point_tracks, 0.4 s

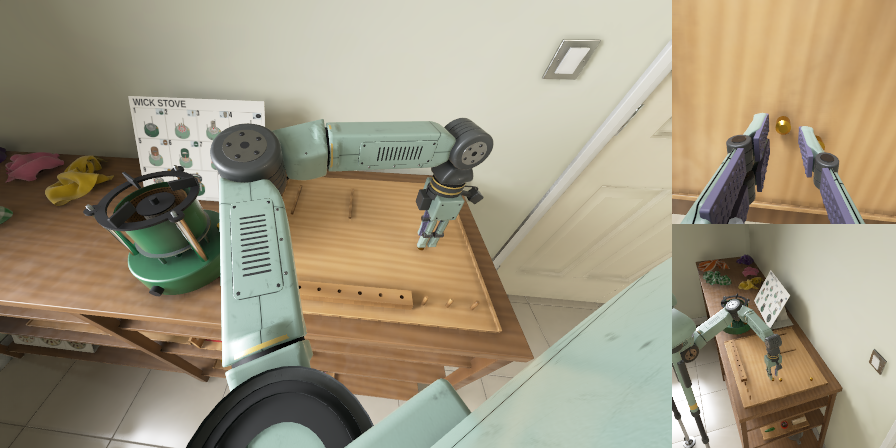R 226 28 593, 0 69 72, -3 -72 69, 28. Base. Head -28 46. Camera 507, 0 -69 -72
0: (439.9, 197.5, 0.507)
1: (427.5, 241.7, 0.577)
2: (421.8, 227.3, 0.610)
base: (0.000, 0.000, 0.000)
head: (-0.488, 0.803)

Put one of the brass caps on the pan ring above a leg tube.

0: (436.5, 205.4, 0.523)
1: (424.9, 247.4, 0.593)
2: (419.5, 233.1, 0.626)
